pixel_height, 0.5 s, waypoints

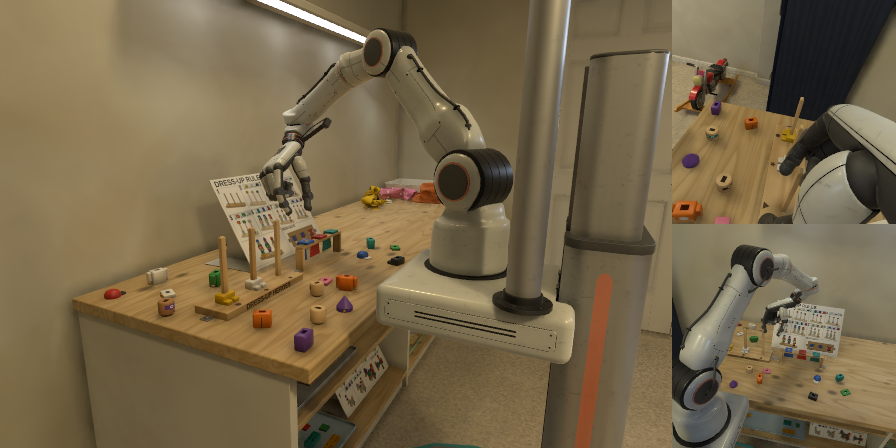R -106 208 1172, 30 92 -24, -64 0 -77, 33, tips 22 29 176, 22 105 178, 9 62 105, -14 57 94, -30 56 85. Base. Camera 415, 0 21 98, 100 0 0

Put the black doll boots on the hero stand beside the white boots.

R353219148495504500499t500500500i500500500m500500500r500500500l500500499 B500500500
